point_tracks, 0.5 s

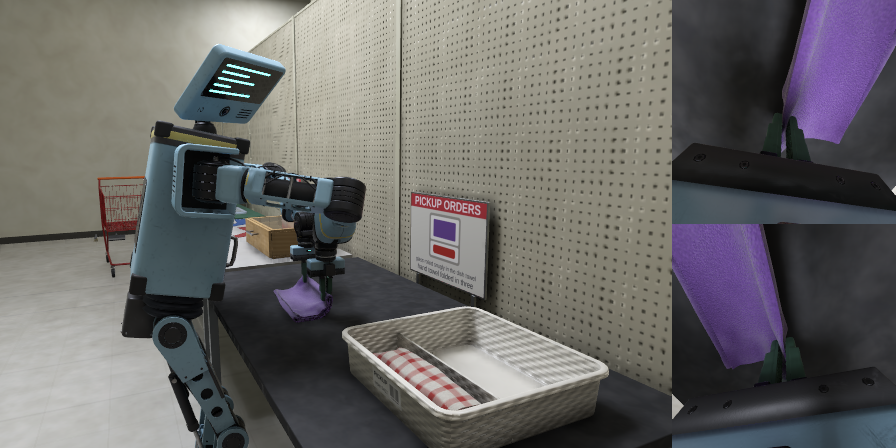R -32 229 1505, 0 99 16, 94 -5 33, 7. L -103 196 1706, 1 99 15, -94 6 -33, 8. Base. Camera 1319, -1 -99 -16
0: (324.8, 258.3, 1.487)
1: (320.7, 295.8, 1.501)
2: (328.9, 295.0, 1.510)
10: (305.8, 244.7, 1.688)
11: (302.5, 278.0, 1.701)
12: (310.0, 277.3, 1.711)
base: (0.000, 0.000, 0.000)

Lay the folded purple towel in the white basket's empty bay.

0: (333.5, 224.8, 1.463)
1: (329.9, 263.2, 1.477)
2: (337.2, 262.5, 1.487)
10: (309.1, 215.3, 1.659)
11: (306.3, 249.4, 1.673)
12: (312.8, 248.8, 1.683)
